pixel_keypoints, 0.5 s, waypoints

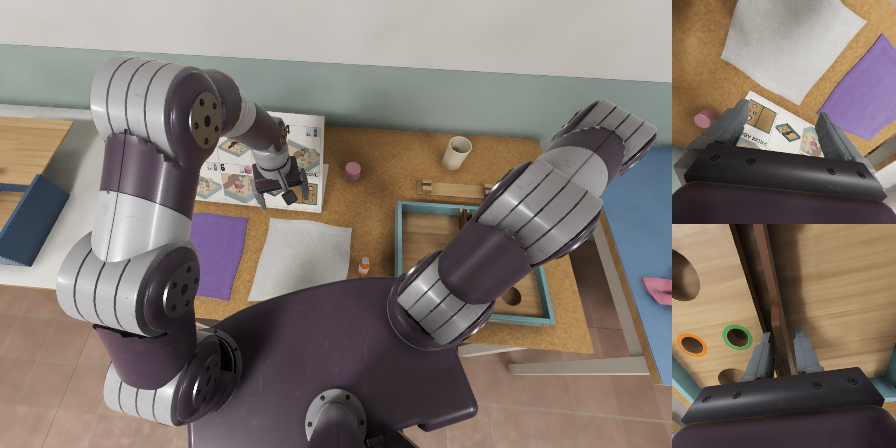R 375 89 861, 1 44 90, -100 -8 5, 30. L -128 -65 759, 0 44 90, -97 23 -11, 94. Base. Camera 869, 0 -44 -90

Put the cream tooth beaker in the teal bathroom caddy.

R660505441649534449630532449 L439416500425467500470452500
